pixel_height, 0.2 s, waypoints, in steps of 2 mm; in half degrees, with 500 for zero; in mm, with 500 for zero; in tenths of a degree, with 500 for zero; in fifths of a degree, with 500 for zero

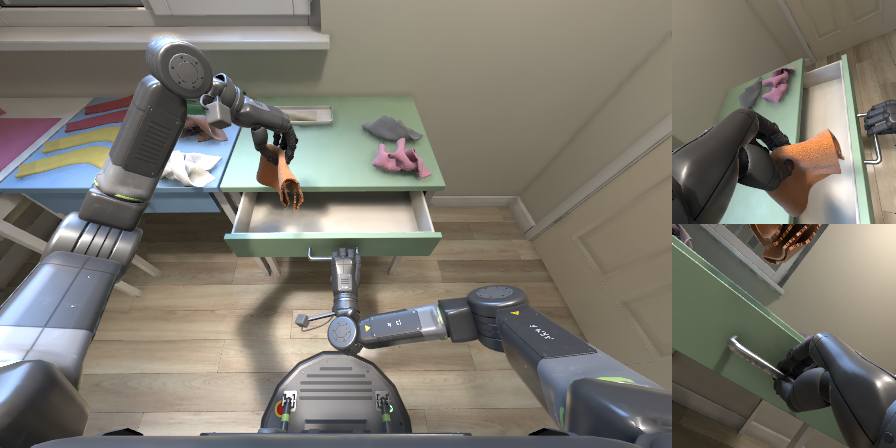R 9 622 312, 0 67 74, 0 -74 67, 0, tips 17 44 122, 23 54 124, 5 51 124, -12 56 122, -27 61 110. L -123 343 413, 0 100 0, -87 0 -50, 6, tips 14 -40 123, 21 -60 125, 4 -62 125, -13 -57 122, -28 -57 109. Base. Head 0 48. Camera 1290, 0 82 57, 100 0 0

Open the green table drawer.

R337264336500500501500t504530483i497482491m500493496r501495498l500495499 L278159474500500500494t503485494i499511496m500504499r500501500l500499500 B500500500 E499500
